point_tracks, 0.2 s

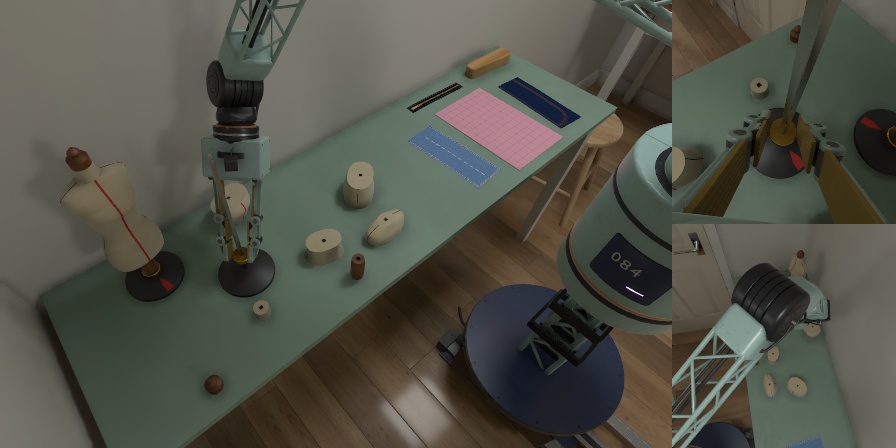R -208 54 916, -4 95 32, -100 -6 5, 39. Camera 858, 0 -61 -80
0: (237.2, 194.3, 0.878)
1: (252.3, 248.9, 0.914)
2: (225.5, 247.1, 0.918)

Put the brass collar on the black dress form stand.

0: (240.3, 203.6, 0.902)
1: (251.6, 256.1, 0.940)
2: (231.3, 254.6, 0.942)
